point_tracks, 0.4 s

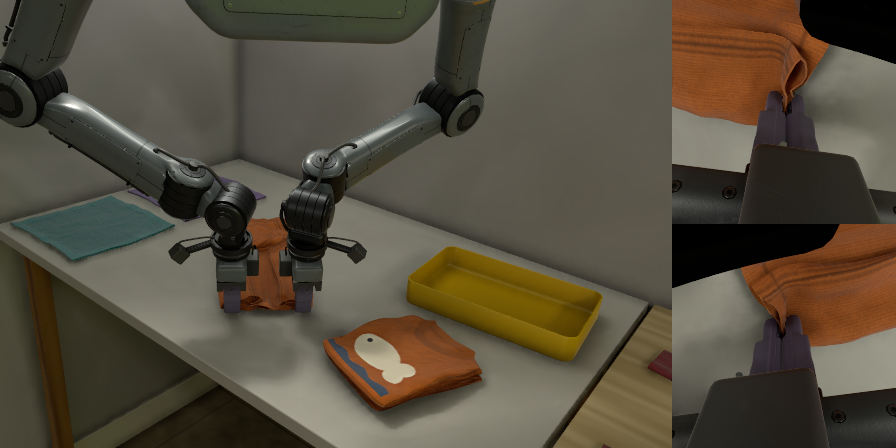R -61 144 1147, -9 80 60, -12 -60 79, 5. L -187 143 1131, -9 80 59, 12 60 -79, 5. Base. Camera 612, 6 -91 -40
0: (305.6, 251.4, 1.076)
1: (302.4, 306.9, 1.138)
2: (301.3, 297.3, 1.157)
10: (230.6, 251.0, 1.060)
11: (231.2, 307.5, 1.121)
12: (231.3, 297.8, 1.141)
base: (0.000, 0.000, 0.000)

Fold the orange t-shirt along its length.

0: (305.9, 252.3, 1.077)
1: (302.9, 308.1, 1.138)
2: (301.8, 297.8, 1.159)
10: (230.6, 252.6, 1.061)
11: (231.1, 309.3, 1.121)
12: (231.2, 299.0, 1.143)
